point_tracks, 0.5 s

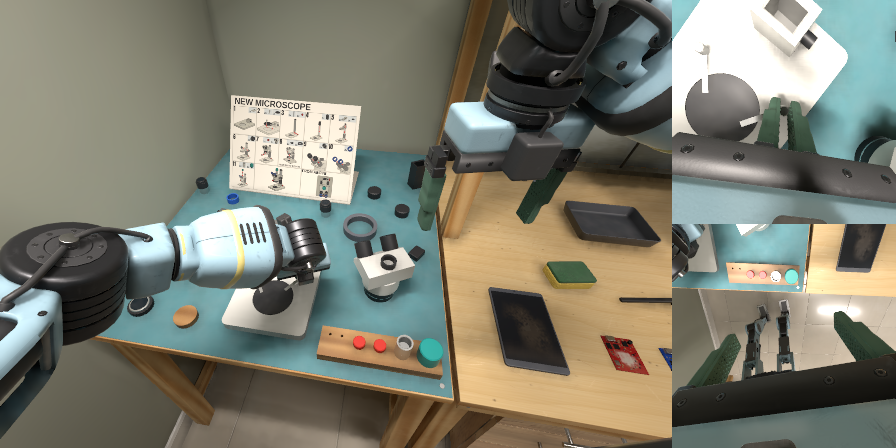R 161 -11 354, 0 72 69, 100 -7 7, 110. L -81 114 731, -11 38 92, 96 -19 19, 11. Base. Head -6 43. Camera 651, 0 -73 -69
0: (520.2, 110.0, 0.271)
1: (420.7, 216.7, 0.349)
2: (530.8, 209.4, 0.359)
10: (301.0, 257.4, 0.621)
11: (306.8, 270.3, 0.734)
12: (294.0, 273.2, 0.728)
base: (0.000, 0.000, 0.000)
head: (-0.100, 0.758)

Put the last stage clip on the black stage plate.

0: (521.0, 109.9, 0.270)
1: (421.1, 216.7, 0.348)
2: (531.3, 209.5, 0.358)
10: (301.4, 258.0, 0.622)
11: (306.3, 271.0, 0.735)
12: (295.2, 273.5, 0.729)
